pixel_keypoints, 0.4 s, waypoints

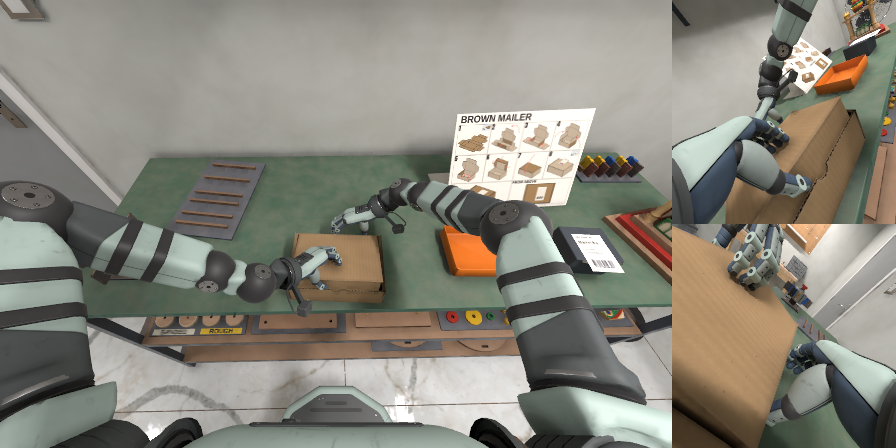R 36 38 752, -21 73 65, -98 -19 -10, 68, tips 14 0 105, 18 80 105, 3 80 105, -10 80 102. L -13 117 616, 42 52 75, -47 83 -31, 54, tips 11 -7 105, 18 -71 105, 3 -75 105, -11 -74 102. Base. Head 0 52. Camera 1465, 0 -61 -79

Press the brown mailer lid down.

R523470500524522499498514501t501501500i500500500m500500500r500500500 L469541499486598491500561495t500499499i500499500m500508500r500501500 B500500500 E500499
